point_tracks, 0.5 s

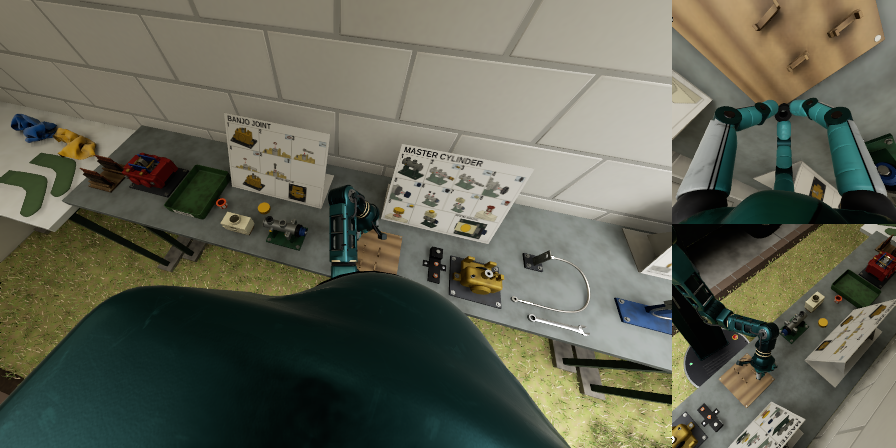R 91 25 827, 1 44 90, -100 9 -4, 17, tips 0 -17 152, 15 8 152, -15 9 152. Base. Camera 801, 0 -49 -87
0: (363.0, 214.3, 0.719)
1: (364.5, 229.2, 0.828)
2: (354.5, 230.1, 0.826)
3: (0.000, -0.017, 0.152)
4: (0.015, 0.008, 0.152)
5: (-0.015, 0.009, 0.152)
base: (0.000, 0.000, 0.000)

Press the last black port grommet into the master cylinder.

0: (330.9, 211.2, 0.651)
1: (333.2, 218.1, 0.770)
2: (327.2, 220.7, 0.767)
3: (0.000, -0.013, 0.151)
4: (0.009, 0.005, 0.150)
5: (-0.010, 0.006, 0.150)
